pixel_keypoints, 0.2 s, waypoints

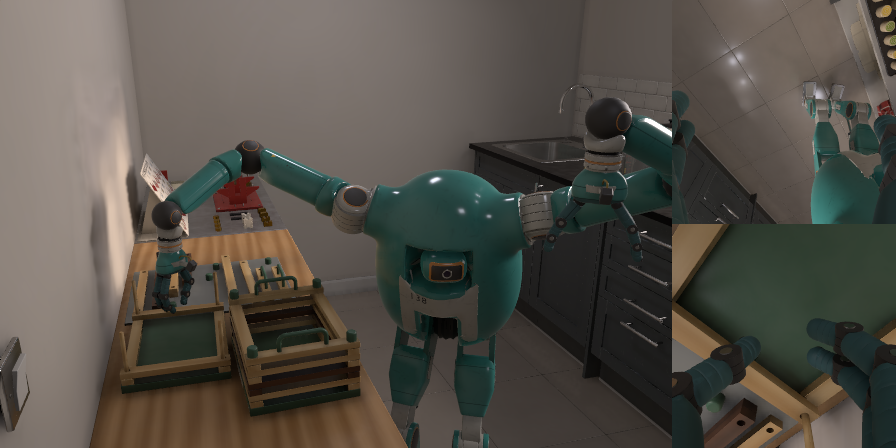R -409 203 1517, 2 95 30, -50 27 -82, 33, tips 0 -26 145, 12 24 147, -12 24 147. L 467 43 1079, 2 95 31, -95 -8 30, 126, tips 0 75 145, 12 -74 147, -12 -74 147. Base. Camera 1552, -2 -95 -31

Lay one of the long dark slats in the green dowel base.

R335541528349599527330610528t500500500i500499500m500500500 L761439500 B500500500
